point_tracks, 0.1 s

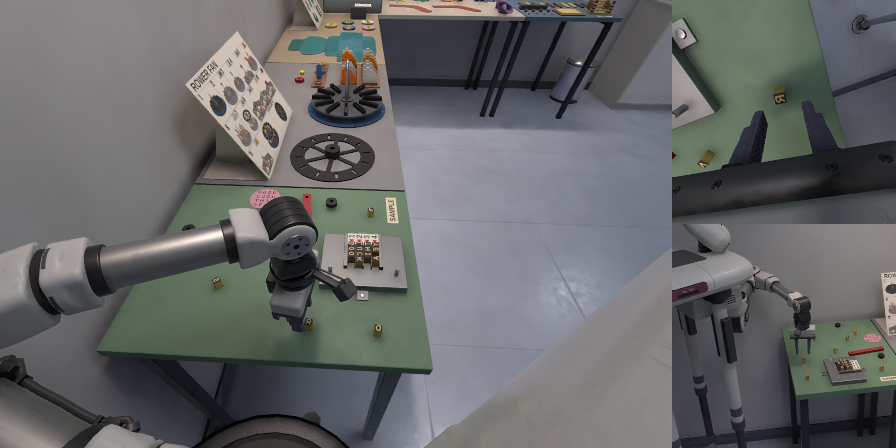R -62 162 560, 1 70 71, -20 70 -68, 40. Base. Camera 574, 0 -69 -72
0: (294.3, 273.6, 0.475)
1: (305.4, 297.8, 0.581)
2: (296.1, 327.8, 0.540)
base: (0.000, 0.000, 0.000)

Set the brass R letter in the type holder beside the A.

0: (294.5, 273.8, 0.477)
1: (304.3, 302.1, 0.577)
2: (297.7, 323.0, 0.548)
